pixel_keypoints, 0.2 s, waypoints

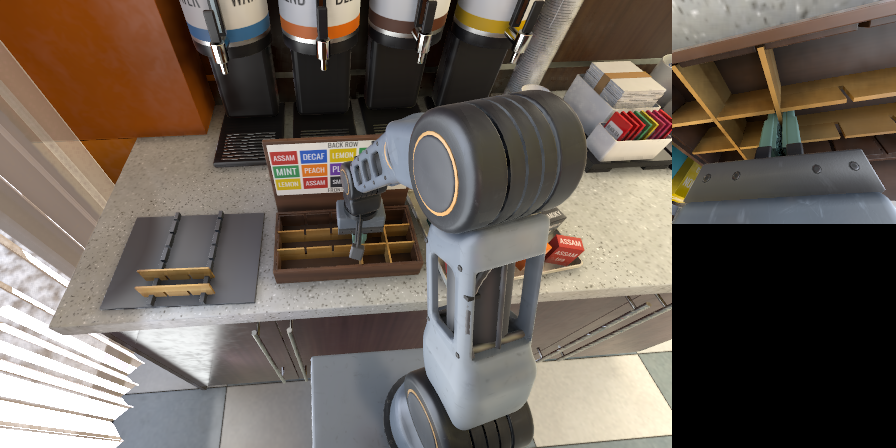R 51 30 732, 1 60 80, -100 6 -4, 3. Base. Head -4 53. Camera 646, 0 -60 -80

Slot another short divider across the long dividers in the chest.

R524470507524519506517520507 B500500500
